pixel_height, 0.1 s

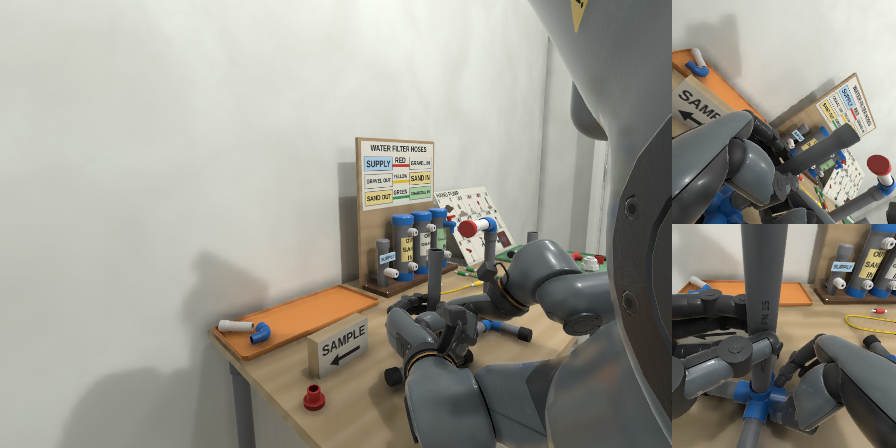R 177 322 512, -46 87 -19, -23 9 97, 7, tips 17 29 123, 25 61 124, 6 45 64, -13 42 58. L 151 224 499, 67 -2 74, 74 -3 -67, 13, tips 18 -32 123, 25 -61 125, 6 -62 124, -14 -43 56. Camera 351, -1 16 99, 100 4 0

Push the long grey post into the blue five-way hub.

R443355027500500499493t500506499i500496499m500500500r500501499 L431309121500500499487t508457476i498524489m500523488r500500500
